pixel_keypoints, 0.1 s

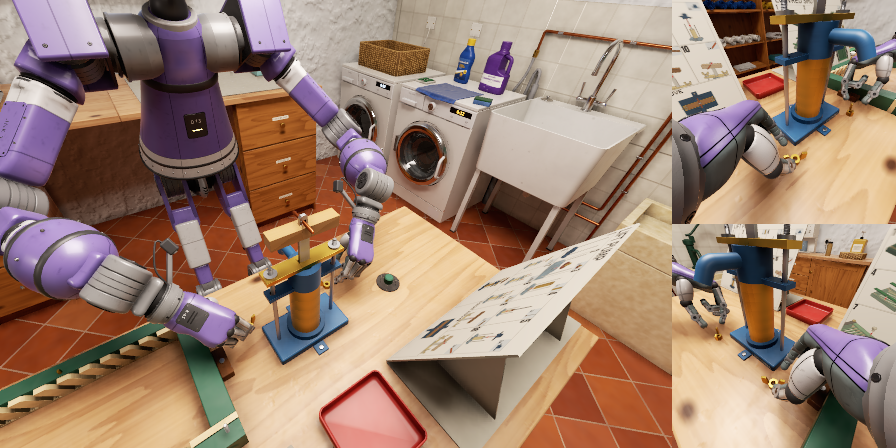R -186 192 585, 21 41 89, 86 35 -37, 15, tips 15 26 124, 15 67 125, 6 43 75, -10 40 66. L -2 113 697, -53 72 44, -24 -62 75, 13, tips 15 -28 124, 15 -67 125, 6 -43 74, -10 -40 66. Base. Camera 572, 5 -78 -63

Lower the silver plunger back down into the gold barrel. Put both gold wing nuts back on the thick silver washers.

R370640521399644519414658515t500499500i500501500m500500500r500500500 L526524515495568516500587510t499502501i500499500m500500500r500500500
